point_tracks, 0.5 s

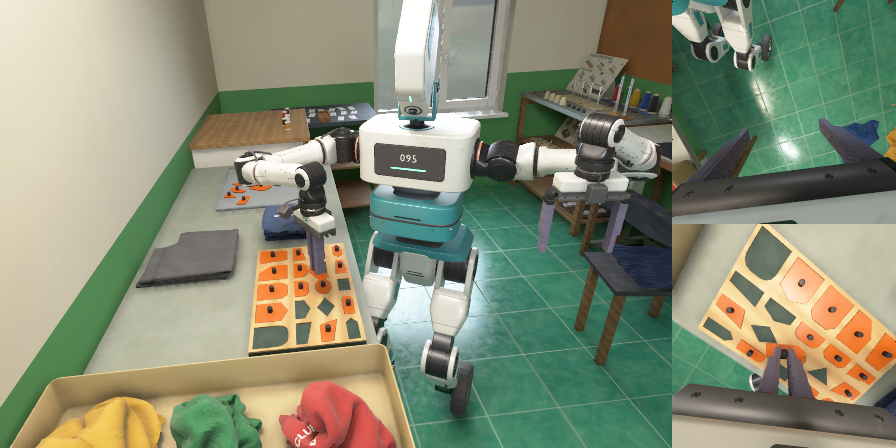R -49 114 1176, 4 88 47, -56 -37 74, 12. L 526 48 977, 5 89 46, 100 -1 -8, 128. Base. Camera 1529, -4 -89 -46
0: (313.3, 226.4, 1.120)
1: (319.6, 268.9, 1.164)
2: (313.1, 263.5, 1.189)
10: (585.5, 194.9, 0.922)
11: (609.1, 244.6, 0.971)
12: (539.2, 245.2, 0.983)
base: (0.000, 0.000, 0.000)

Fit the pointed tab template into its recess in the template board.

0: (342.7, 259.0, 1.034)
1: (345.1, 303.9, 1.077)
2: (343.4, 297.3, 1.101)
10: (585.6, 194.7, 0.921)
11: (609.1, 244.5, 0.971)
12: (539.2, 244.9, 0.982)
